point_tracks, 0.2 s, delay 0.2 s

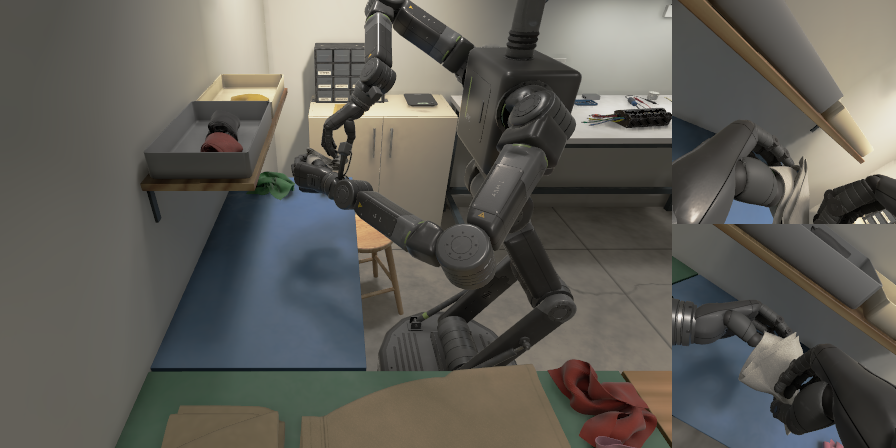R 11 -189 1130, 4 90 44, -100 5 -1, 9, tips 16 36 124, 21 59 125, 4 60 125, -13 58 121, -27 60 109. L -71 -172 1108, -3 -48 87, 100 -2 3, 0, tips 16 -44 122, 21 -58 125, 4 -56 124, -13 -54 122, -27 -56 109. Base. Camera 1538, 0 -84 -55
0: (337.4, 108.4, 1.077)
1: (344.3, 153.2, 1.130)
2: (333.7, 153.7, 1.130)
3: (0.016, 0.036, 0.124)
4: (0.021, 0.059, 0.125)
5: (0.004, 0.060, 0.125)
6: (-0.013, 0.058, 0.121)
7: (-0.027, 0.060, 0.109)
10: (307.3, 175.9, 1.003)
11: (312.2, 158.5, 1.108)
12: (304.6, 158.6, 1.108)
13: (0.016, -0.044, 0.122)
14: (0.021, -0.058, 0.125)
15: (0.004, -0.056, 0.124)
16: (-0.013, -0.054, 0.122)
17: (-0.027, -0.056, 0.109)
base: (0.000, 0.000, 0.000)

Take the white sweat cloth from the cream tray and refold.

0: (338.0, 107.9, 1.082)
1: (347.6, 152.7, 1.132)
2: (331.6, 153.5, 1.131)
3: (0.015, 0.027, 0.124)
4: (0.021, 0.067, 0.125)
5: (0.004, 0.068, 0.125)
6: (-0.013, 0.068, 0.121)
7: (-0.028, 0.070, 0.109)
10: (307.2, 175.9, 1.004)
11: (312.1, 158.5, 1.109)
12: (304.6, 158.6, 1.108)
13: (0.017, -0.049, 0.120)
14: (0.021, -0.052, 0.123)
15: (0.005, -0.054, 0.123)
